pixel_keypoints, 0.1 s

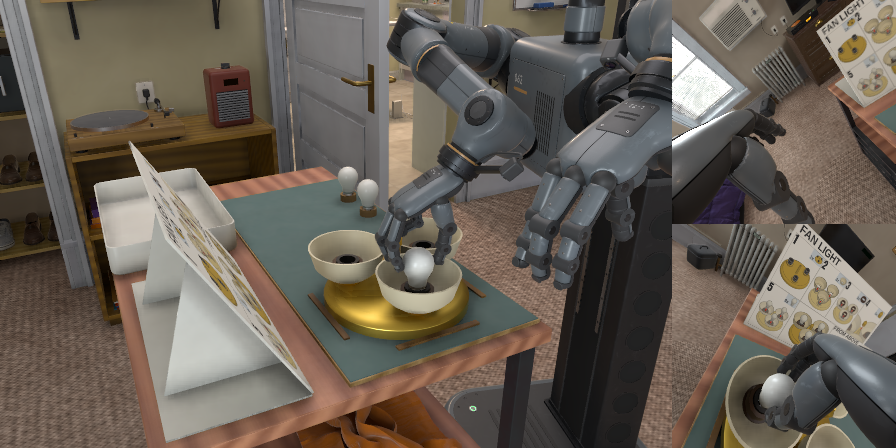R 120 49 841, 3 91 41, -99 8 -11, 44, tips 17 16 124, 26 76 125, 6 75 125, -13 42 57. L 226 18 528, 4 91 42, 88 -23 42, 96, tips 17 13 122, 29 -106 123, 6 -107 125, -18 -107 121. Camera 518, -3 -91 -41

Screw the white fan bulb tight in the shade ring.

R582434500602544503558553497t500498500i500503500m500503500r500499500 L761336500
